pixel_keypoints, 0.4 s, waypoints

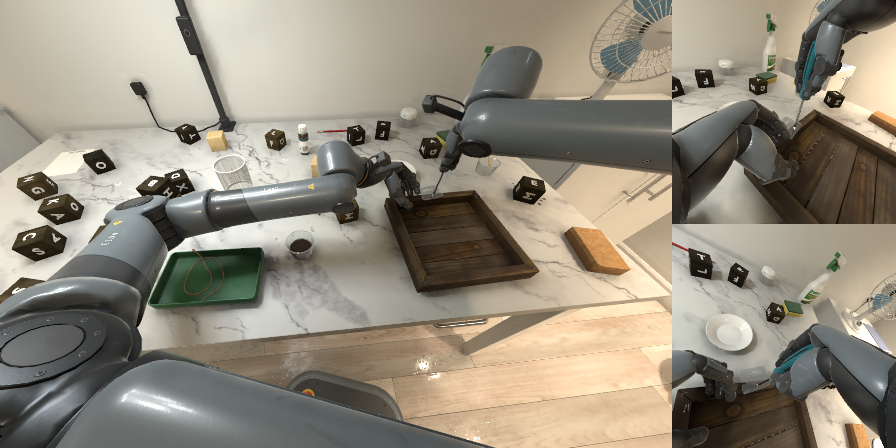R 262 -139 524, -2 66 75, 47 -66 59, 2, tips 24 36 122, 25 62 126, 6 47 119, -14 43 56. L 183 -66 552, 66 67 34, -43 71 -57, 34, tips 17 -22 124, 26 -72 125, 6 -72 124, -15 -72 121. Base. Head 13 50. Camera 442, 0 -65 -76

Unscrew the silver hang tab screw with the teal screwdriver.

R632331511606410521612408500t498508497i498487496m500504502r500500500 L544409523569476512574453522t500501500i500500500m500499500r500496501 B500500500 E498500
